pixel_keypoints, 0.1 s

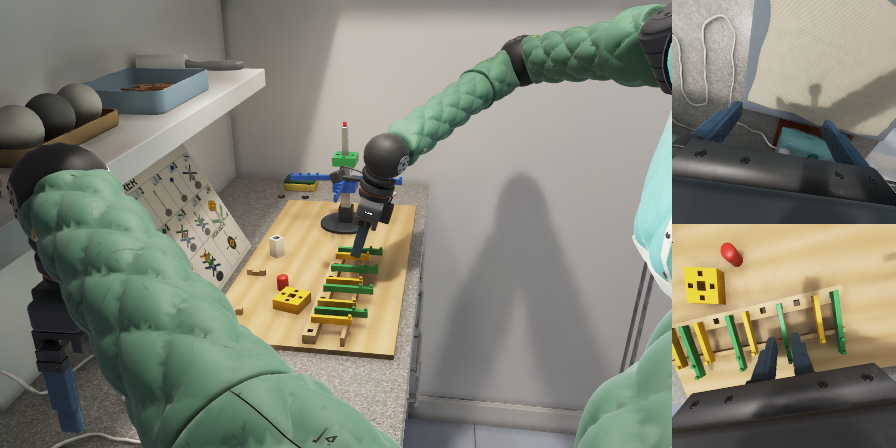R 45 50 1280, -25 87 42, 16 -39 91, 20. L -243 162 640, 2 92 40, -14 40 -91, 110. Base. Camera 642, -2 -92 -40

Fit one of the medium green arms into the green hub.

R535461501 L245579500 B500500500
